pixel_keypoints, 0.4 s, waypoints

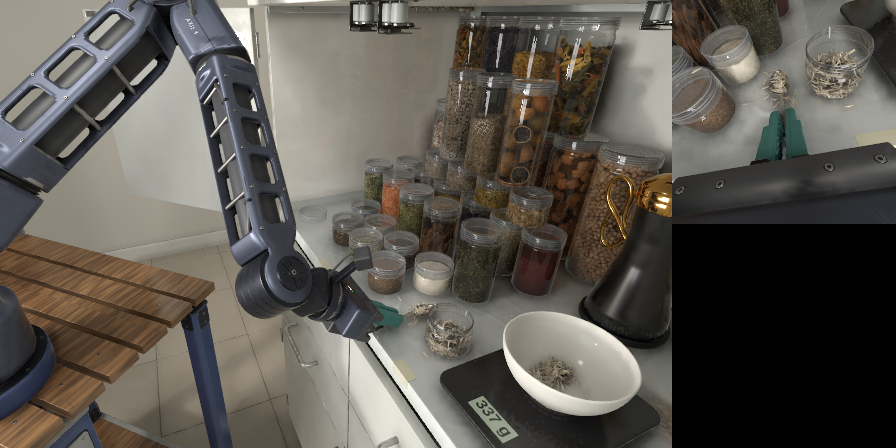R 91 150 657, 77 32 55, 40 42 -81, 6. Camera 453, 0 -89 -46

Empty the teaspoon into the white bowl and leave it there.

R498591468553612468560623475
